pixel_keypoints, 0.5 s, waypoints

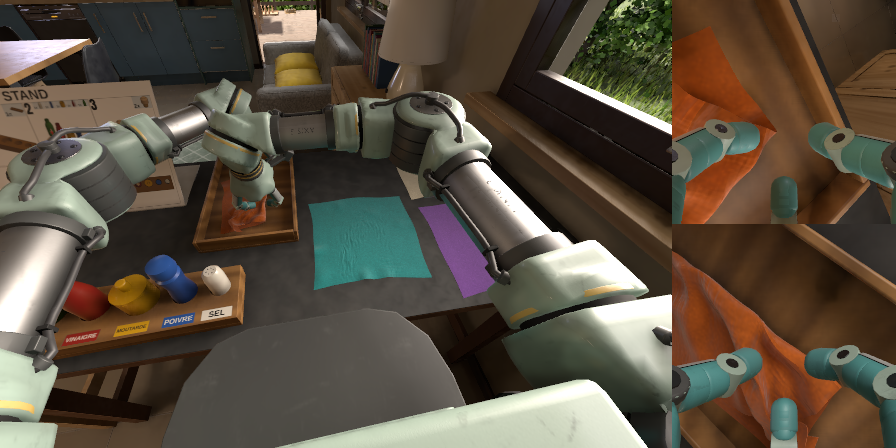R -184 -62 597, -13 28 95, 17 95 -26, 32, tips 0 -24 147, 20 12 147, -21 12 146. L -230 -196 724, -7 17 98, -18 -97 16, 36, tips 0 26 147, 23 -13 147, -23 -13 147. Base. Head -10 48. Camera 471, 0 -66 -75

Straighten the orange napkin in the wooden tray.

R415447556424460547426492545t500500500i500500500m500500500 L413385528422401523424427523i500500500m500500500 B500500500 E500500
